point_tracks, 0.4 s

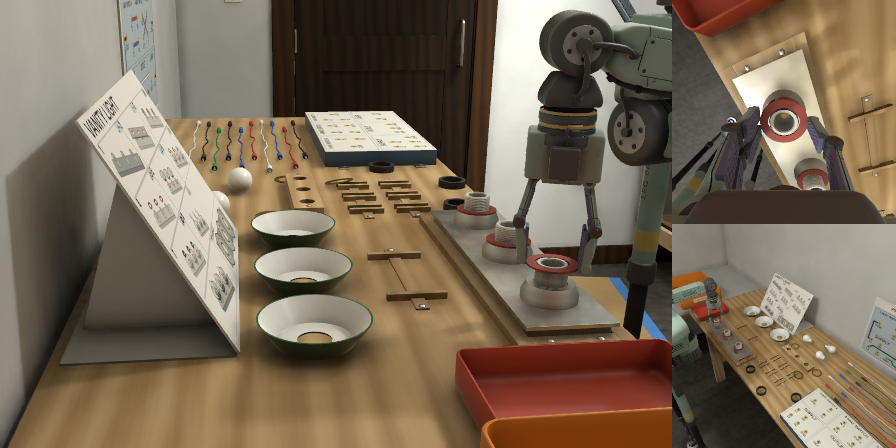R 262 33 919, -1 95 31, -97 -9 24, 60. Base. Camera 1253, 1 -95 -31
0: (562.7, 152.7, 0.881)
1: (587.3, 253.6, 0.909)
2: (518.7, 247.3, 0.928)
base: (0.000, 0.000, 0.000)

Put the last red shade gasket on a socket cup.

0: (560.8, 169.6, 0.888)
1: (584.7, 269.2, 0.916)
2: (517.6, 262.7, 0.934)
